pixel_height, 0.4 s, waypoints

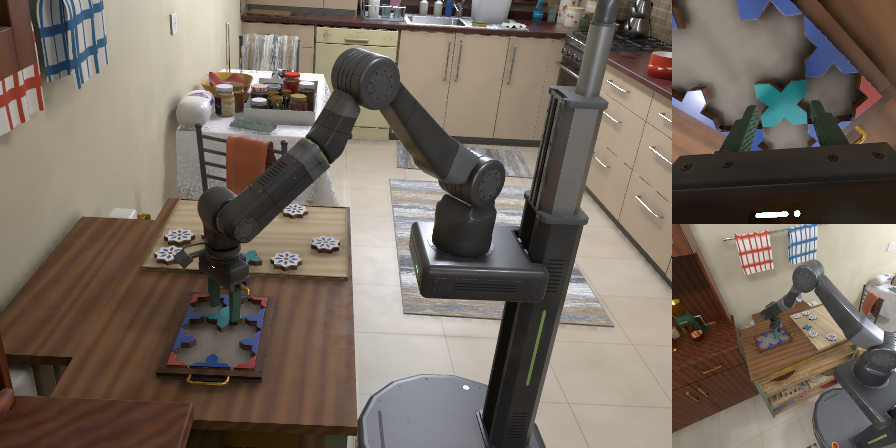R -190 745 1096, 0 100 0, -70 0 72, 58. Base. Camera 787, 2 44 90, 100 -5 0

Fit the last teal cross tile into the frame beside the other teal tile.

R237265064500518500503 B500500500
